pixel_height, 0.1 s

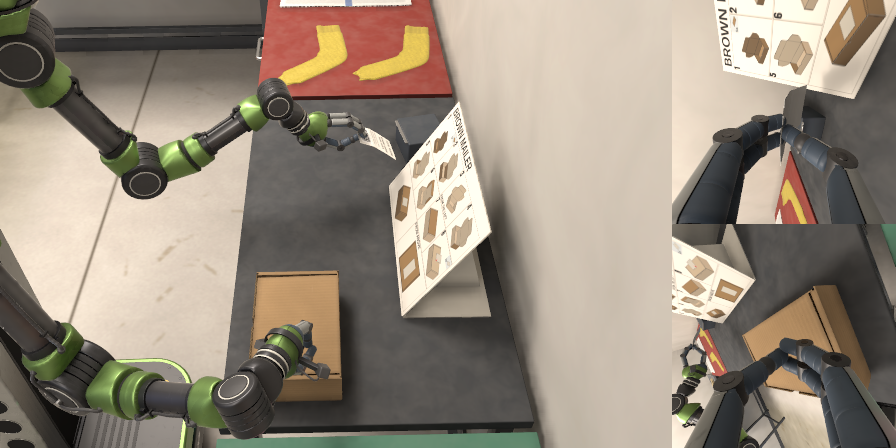R -63 997 680, 27 74 61, -30 67 -68, 0, tips 0 -4 145, 12 4 147, -12 4 146. L 47 980 1279, 94 27 18, -27 96 -5, 0, tips 0 5 143, 12 -6 146, -12 -6 146. Base. Camera 1151, -1 71 70, 100 1 0

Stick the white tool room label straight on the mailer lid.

R305345154500500500501t500500500i500498499m500498499 L351151170500503502500t500481489i500518491m500519490 B500500500
